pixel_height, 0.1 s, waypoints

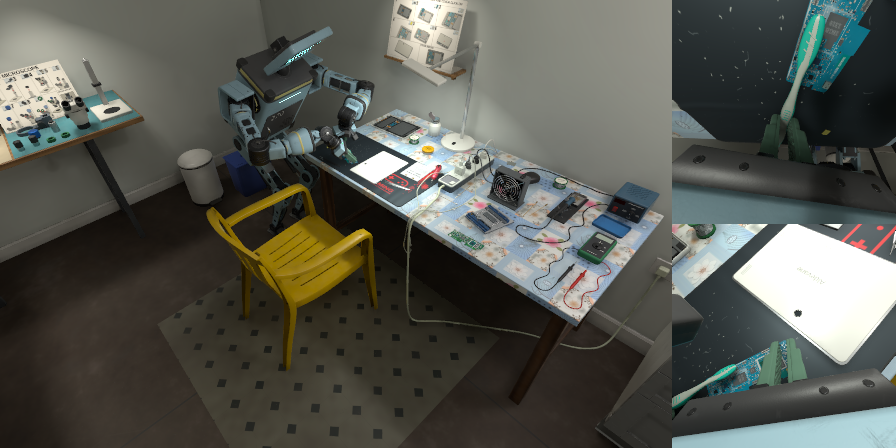R 24 1013 1605, 65 75 6, 8 1 -100, 9. L -32 1009 1770, -15 91 39, -93 0 -38, 13. Base. Camera 1035, -4 66 75, 100 6 0

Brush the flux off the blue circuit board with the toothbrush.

R353159018499501501501 L341141025499500500487 B500500500
